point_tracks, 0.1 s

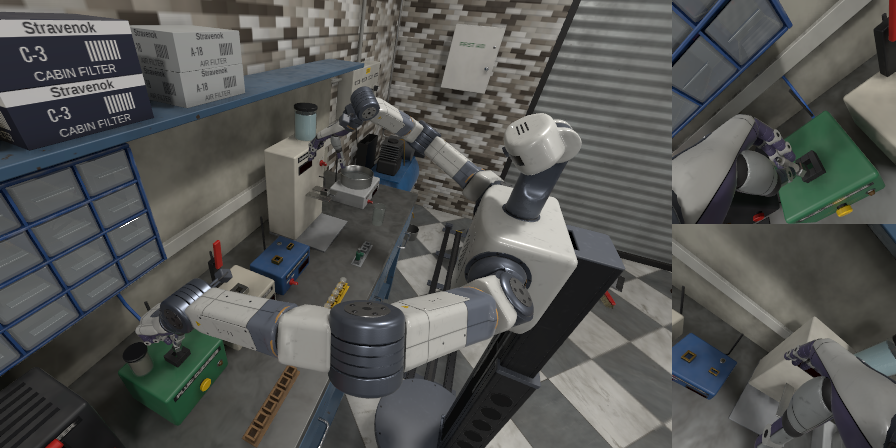R -31 -209 1006, -7 82 57, -91 -29 30, 96, tips 15 -12 123, 21 106 124, 4 106 125, -13 107 122, -28 104 102. L -361 256 680, -11 80 58, 90 33 -28, 2, tips 14 -40 124, 23 -58 125, 6 -55 125, -10 -43 56, -22 -42 51. Camera 848, 7 -82 -57
0: (327.6, 123.5, 0.937)
1: (341.7, 163.9, 0.988)
2: (310.1, 156.0, 1.023)
3: (0.015, -0.012, 0.123)
4: (0.021, 0.106, 0.124)
5: (0.004, 0.106, 0.125)
6: (-0.013, 0.107, 0.122)
7: (-0.028, 0.104, 0.102)
10: (161.7, 302.2, 0.610)
11: (177.3, 339.3, 0.677)
12: (170.0, 335.1, 0.683)
13: (0.014, -0.040, 0.124)
14: (0.023, -0.058, 0.125)
15: (0.006, -0.055, 0.125)
16: (-0.010, -0.043, 0.056)
17: (-0.022, -0.042, 0.051)

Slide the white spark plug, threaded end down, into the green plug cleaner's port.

0: (327.5, 123.5, 0.937)
1: (341.6, 163.9, 0.988)
2: (310.1, 156.1, 1.023)
10: (158.0, 299.9, 0.618)
11: (173.5, 336.6, 0.685)
12: (166.8, 332.8, 0.691)
13: (0.014, -0.048, 0.122)
14: (0.022, -0.051, 0.123)
15: (0.006, -0.052, 0.124)
